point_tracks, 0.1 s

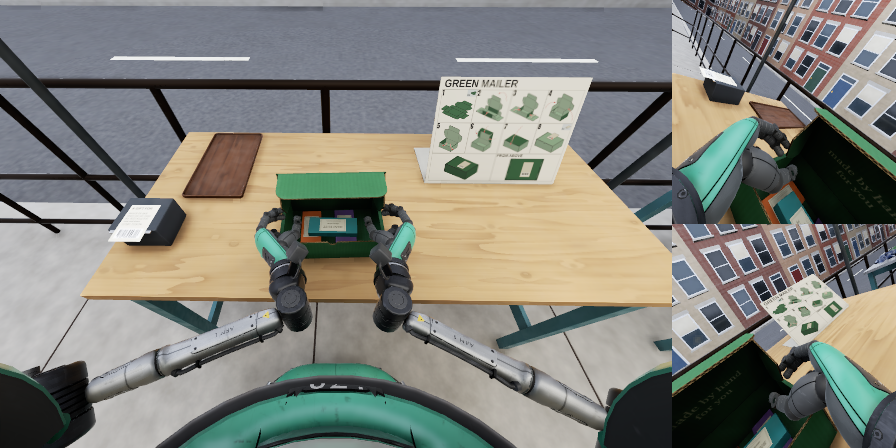R 95 -16 543, -42 -48 77, 86 -49 16, 32, tips 18 25 125, 23 75 125, 8 70 126, -10 40 60, -22 40 54. L -107 -13 545, 28 -55 79, 94 33 -11, 24, tips 18 -31 124, 23 -72 125, 6 -67 125, -10 -42 59, -22 -40 54. Base. Head 0 49. Camera 552, 0 -60 -80
0: (411.0, 245.0, 0.451)
1: (366.8, 221.4, 0.539)
2: (385.7, 210.4, 0.547)
3: (0.018, 0.025, 0.125)
4: (0.023, 0.075, 0.125)
5: (0.008, 0.070, 0.126)
6: (-0.010, 0.040, 0.060)
7: (-0.022, 0.040, 0.054)
10: (260.7, 250.9, 0.450)
11: (297.2, 220.5, 0.542)
12: (279.6, 214.3, 0.547)
13: (0.018, -0.031, 0.124)
14: (0.023, -0.072, 0.125)
15: (0.006, -0.067, 0.125)
16: (-0.010, -0.042, 0.059)
17: (-0.022, -0.040, 0.054)
base: (0.000, 0.000, 0.000)
head: (-0.002, 0.849)

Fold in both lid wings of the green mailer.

0: (411.0, 244.8, 0.451)
1: (360.8, 224.8, 0.537)
2: (391.4, 207.0, 0.550)
3: (0.015, 0.009, 0.125)
4: (0.022, 0.097, 0.123)
5: (0.007, 0.085, 0.125)
6: (-0.010, 0.040, 0.062)
7: (-0.021, 0.039, 0.058)
10: (260.8, 250.9, 0.450)
11: (297.7, 220.7, 0.542)
12: (279.3, 214.1, 0.547)
13: (0.016, -0.028, 0.124)
14: (0.023, -0.070, 0.124)
16: (-0.010, -0.040, 0.065)
17: (-0.022, -0.040, 0.058)
